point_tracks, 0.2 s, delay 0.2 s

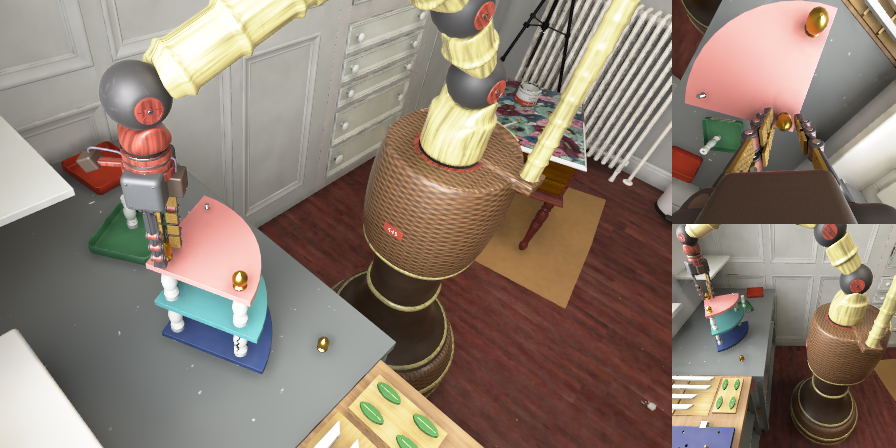R -282 37 758, -14 70 70, 1 71 -71, 34. Base. Camera 1628, 14 -70 -70
0: (152.8, 191.0, 0.674)
1: (166.5, 233.9, 0.777)
2: (158.2, 258.5, 0.739)
base: (0.000, 0.000, 0.000)

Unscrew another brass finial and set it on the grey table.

0: (152.1, 190.9, 0.673)
1: (177.7, 239.0, 0.772)
2: (146.2, 252.7, 0.743)
